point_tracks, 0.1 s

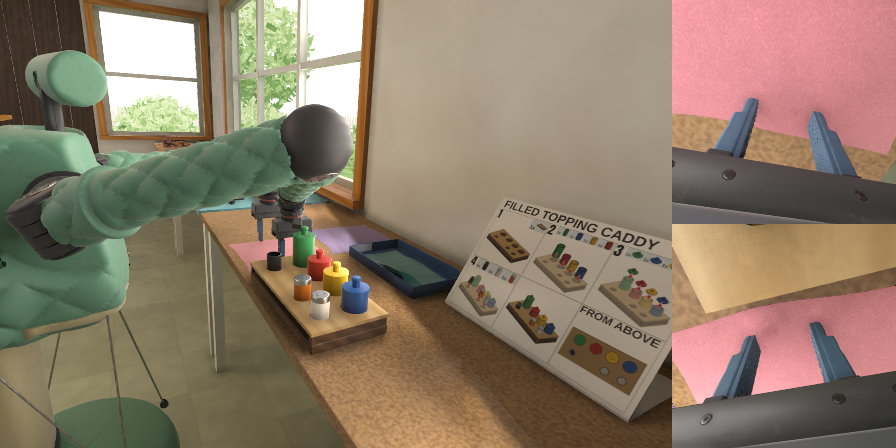R -133 101 1146, -4 96 28, -88 10 -47, 50. L -229 43 1313, -5 96 29, -88 10 -47, 50. Base. Camera 1235, 5 -96 -29
0: (291.2, 218.2, 1.112)
1: (301.5, 255.0, 1.162)
2: (279.7, 258.3, 1.129)
10: (268.3, 201.6, 1.278)
11: (258.5, 236.7, 1.296)
12: (278.1, 234.4, 1.329)
base: (0.000, 0.000, 0.000)

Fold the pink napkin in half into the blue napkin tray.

0: (291.0, 218.6, 1.112)
1: (301.3, 255.4, 1.163)
2: (279.5, 258.7, 1.130)
10: (268.2, 202.0, 1.279)
11: (258.4, 237.0, 1.297)
12: (277.9, 234.8, 1.330)
